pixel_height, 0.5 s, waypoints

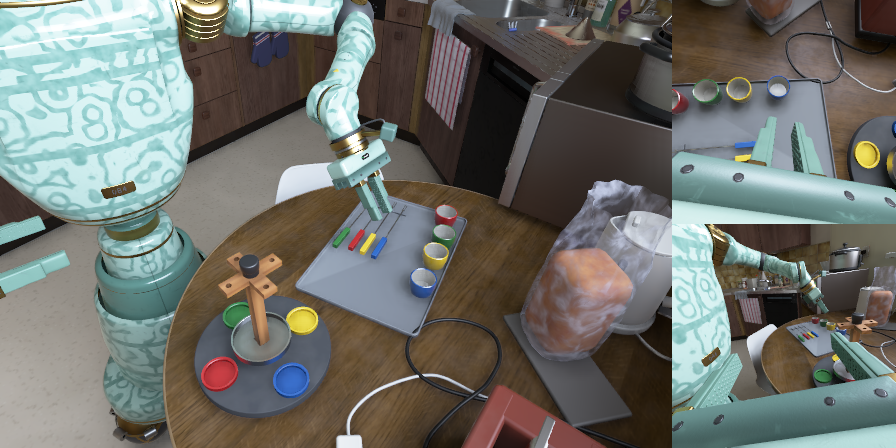R -391 386 420, 72 7 69, 69 -11 -71, 110. L 88 484 621, 44 83 -36, -68 4 -73, 20. Base. Camera 648, 1 64 77, 100 -1 0

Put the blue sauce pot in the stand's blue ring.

R043241262 L422234116485490487500
